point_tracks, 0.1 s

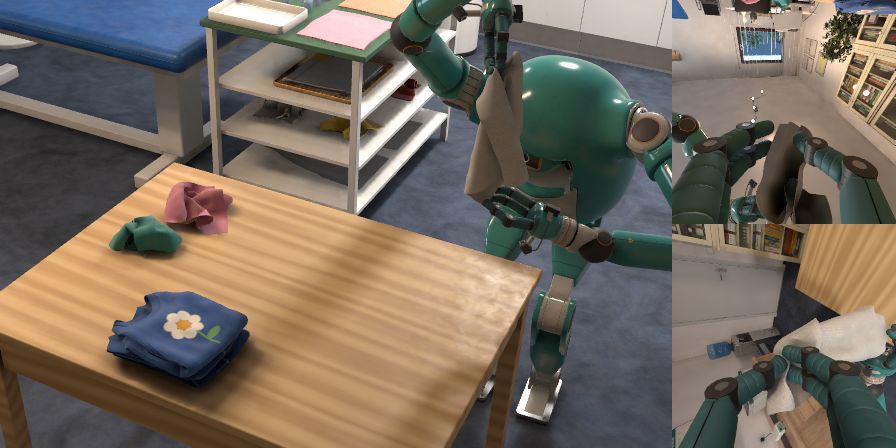R 298 -286 1721, -4 93 -37, 0 37 93, 0, tips 0 -5 143, 12 6 145, -12 7 146. L 306 -48 1872, -92 -39 -9, -15 54 -83, 19, tips 0 18 145, 12 -18 146, -12 -18 146. Base. Camera 1978, 2 -84 -55
0: (496.7, 10.7, 1.765)
1: (499.3, 63.3, 1.711)
2: (497.5, 69.1, 1.730)
3: (0.000, -0.005, 0.143)
4: (0.012, 0.006, 0.145)
5: (-0.012, 0.007, 0.146)
10: (543.5, 222.3, 1.883)
11: (489.0, 204.1, 1.856)
12: (489.4, 193.8, 1.889)
13: (0.000, 0.018, 0.145)
14: (0.012, -0.018, 0.146)
15: (-0.012, -0.018, 0.146)
base: (0.000, 0.000, 0.000)

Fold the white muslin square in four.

0: (496.7, 10.6, 1.765)
1: (499.3, 63.3, 1.711)
2: (497.5, 69.1, 1.730)
3: (0.000, 0.004, 0.139)
4: (0.012, -0.002, 0.141)
5: (-0.012, -0.002, 0.142)
10: (543.5, 222.3, 1.883)
11: (489.1, 202.7, 1.860)
12: (489.3, 195.0, 1.885)
13: (0.000, 0.014, 0.144)
14: (0.012, -0.014, 0.146)
15: (-0.012, -0.014, 0.146)
